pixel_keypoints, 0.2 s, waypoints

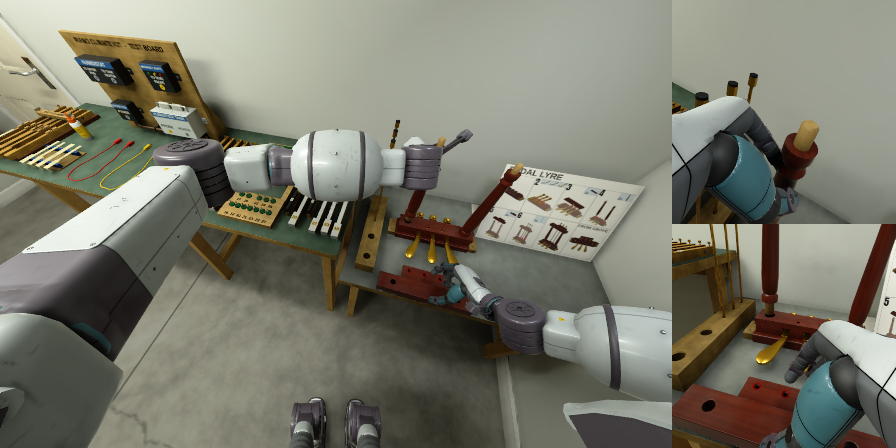R 317 195 716, -43 37 82, 30 -80 51, 47, tips 22 12 153, 22 104 155, 9 54 93. L 284 -178 673, 67 17 73, 41 74 -54, 9, tips 21 -38 153, 23 -80 154, 9 -55 79. Base. Camera 789, 0 -59 -81

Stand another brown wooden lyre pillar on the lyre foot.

R632580500597607496598573503t500499500i500500500m500500500 L575390511594417513590410506t503475492i504524491m500500500 B500500500
